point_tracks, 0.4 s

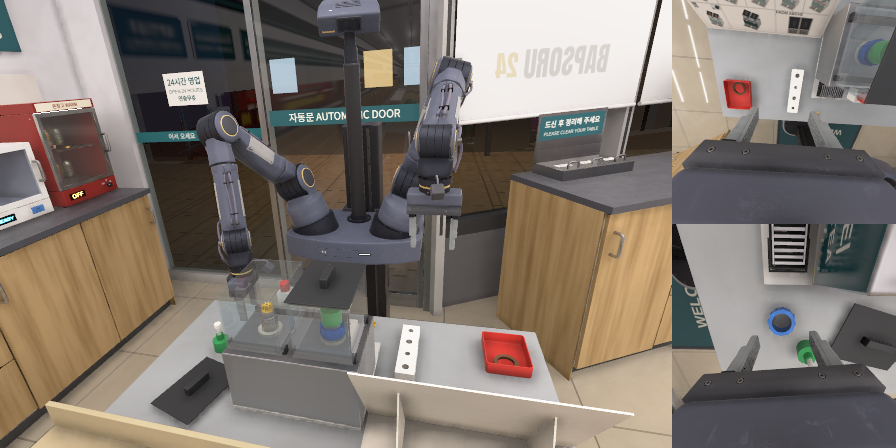R -261 254 1111, 7 93 37, -16 37 -91, 72. L 215 41 828, 6 93 37, -96 -4 27, 72. Base. Camera 1460, -7 -93 -37
0: (241.4, 272.4, 1.067)
1: (253.4, 299.0, 1.153)
2: (242.0, 316.8, 1.069)
10: (433.4, 189.7, 0.783)
11: (410.5, 240.1, 0.840)
12: (453.0, 242.5, 0.815)
base: (0.000, 0.000, 0.000)

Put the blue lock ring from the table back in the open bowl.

0: (243.0, 281.0, 1.085)
1: (253.6, 306.6, 1.171)
2: (244.4, 324.7, 1.086)
10: (433.5, 189.7, 0.783)
11: (410.6, 240.1, 0.840)
12: (453.1, 242.5, 0.815)
